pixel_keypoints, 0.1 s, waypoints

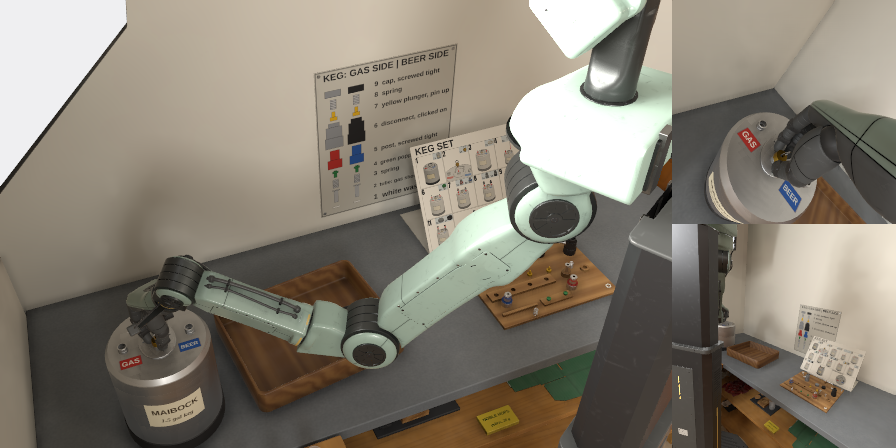R -357 226 1440, 3 77 64, -68 -46 58, 14, tips 19 37 148, 30 70 150, 8 69 150, -13 49 79. Base. Camera 2115, -3 -77 -64

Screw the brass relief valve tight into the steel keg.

R309605500322673502319663498t503527491i498488496m499487494r500500494 B501500500
